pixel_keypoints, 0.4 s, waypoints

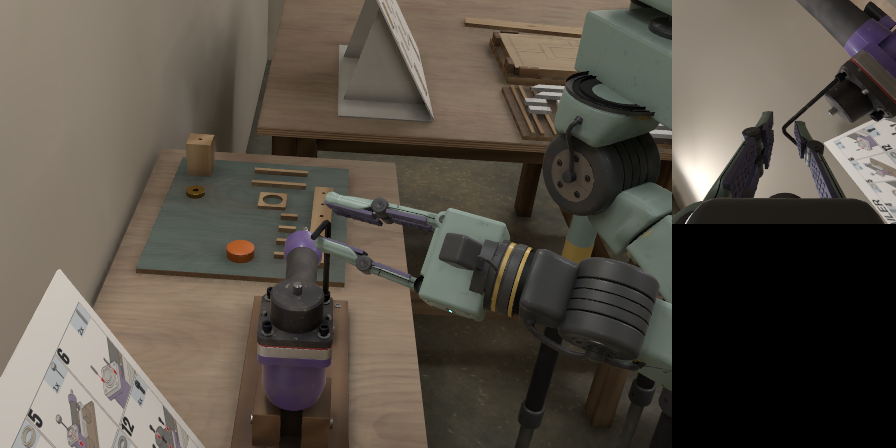R 6 4 762, -90 -27 33, -33 93 -13, 27. Camera 666, 6 -85 -52

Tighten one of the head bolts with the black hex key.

R632562497519467498500546497
